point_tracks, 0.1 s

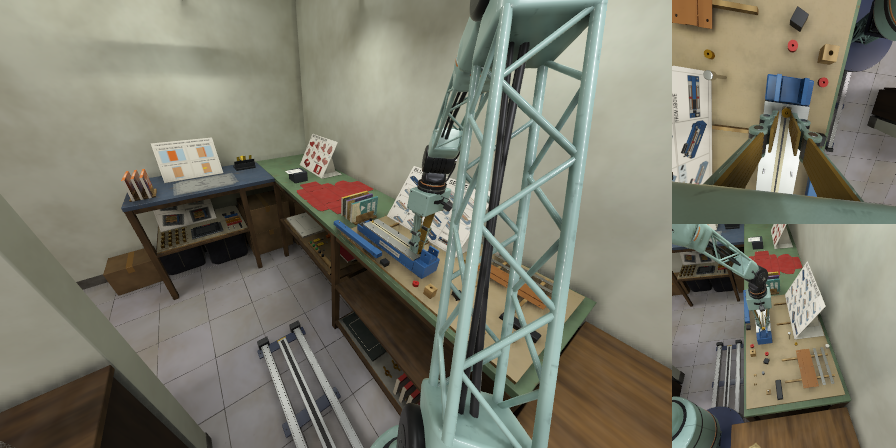R 320 86 888, -1 86 52, -85 27 -46, 22. Base. Camera 648, 0 -85 -53
0: (422.7, 218.3, 0.826)
1: (420.0, 243.0, 0.898)
2: (412.6, 246.4, 0.878)
base: (0.000, 0.000, 0.000)

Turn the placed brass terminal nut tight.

0: (423.8, 219.9, 0.816)
1: (421.0, 244.5, 0.889)
2: (413.7, 248.1, 0.870)
